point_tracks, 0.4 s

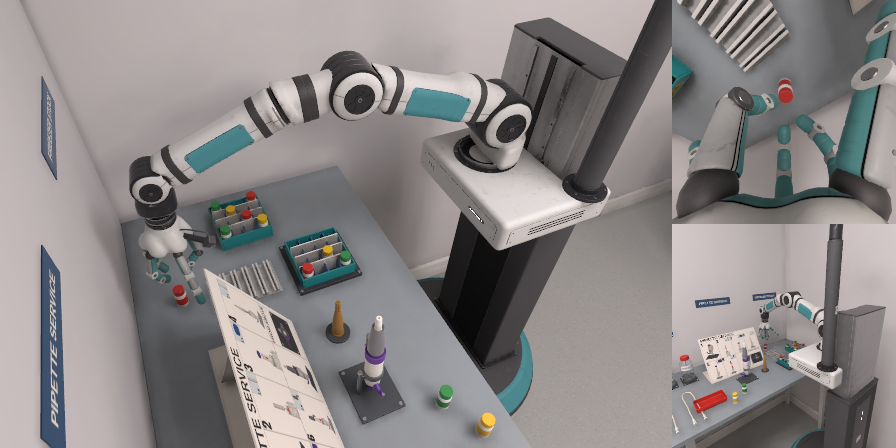R -354 100 1061, -5 72 70, -92 23 -30, 33, tips 0 -24 147, 112 -36 130, 14 20 146, -14 20 146, -112 -36 129. Base. Camera 947, 0 -71 -71
0: (163.4, 229.8, 0.978)
1: (186.4, 265.3, 1.069)
2: (161.9, 271.6, 1.053)
3: (0.000, -0.024, 0.147)
4: (0.112, -0.036, 0.130)
5: (0.014, 0.020, 0.146)
6: (-0.014, 0.020, 0.146)
7: (-0.112, -0.036, 0.129)
base: (0.000, 0.000, 0.000)

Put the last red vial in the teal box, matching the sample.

0: (159.0, 238.2, 0.989)
1: (184.5, 271.6, 1.081)
2: (160.7, 278.7, 1.067)
5: (0.014, 0.019, 0.146)
6: (-0.014, 0.019, 0.146)
7: (-0.113, -0.036, 0.129)
